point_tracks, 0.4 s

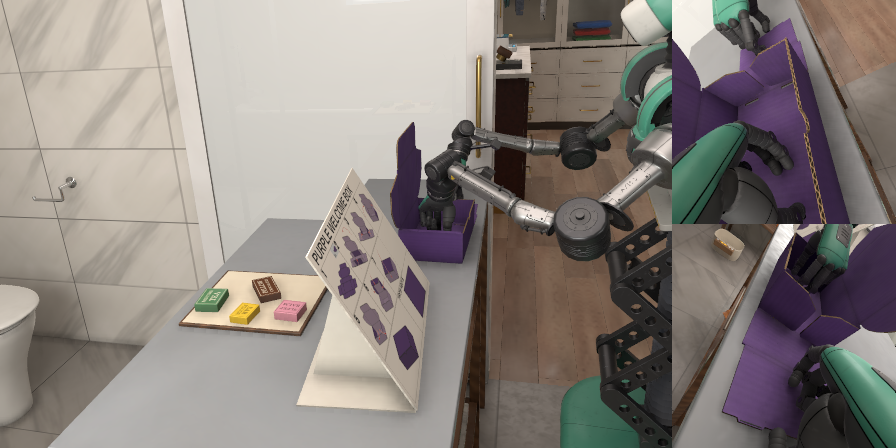R 331 -45 1765, 3 95 31, -47 29 -84, 29, tips 16 16 107, 16 77 107, 6 44 74, -10 40 66, -21 39 59. L 260 41 1511, 7 98 21, 0 21 -98, 36, tips 15 -20 124, 23 -70 124, 6 -72 124, -10 -40 66, -21 -39 59. Base. Camera 645, -8 -92 -38
0: (455.0, 164.8, 1.728)
1: (456.5, 204.6, 1.786)
2: (451.0, 209.3, 1.745)
3: (0.016, 0.016, 0.107)
4: (0.016, 0.077, 0.107)
5: (0.006, 0.044, 0.074)
6: (-0.010, 0.040, 0.066)
7: (-0.021, 0.039, 0.059)
10: (442.2, 190.7, 1.486)
11: (445.7, 243.1, 1.484)
12: (441.9, 237.5, 1.538)
13: (0.015, -0.020, 0.124)
14: (0.023, -0.070, 0.124)
15: (0.006, -0.072, 0.124)
16: (-0.010, -0.040, 0.066)
17: (-0.021, -0.039, 0.059)
base: (0.000, 0.000, 0.000)

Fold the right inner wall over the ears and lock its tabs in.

0: (453.7, 165.8, 1.724)
1: (455.4, 205.8, 1.781)
2: (449.9, 210.5, 1.740)
3: (0.016, 0.017, 0.106)
4: (0.016, 0.078, 0.107)
10: (441.9, 198.6, 1.493)
11: (446.5, 251.4, 1.481)
12: (441.8, 245.0, 1.549)
13: (0.015, -0.019, 0.125)
14: (0.025, -0.086, 0.127)
15: (0.007, -0.081, 0.127)
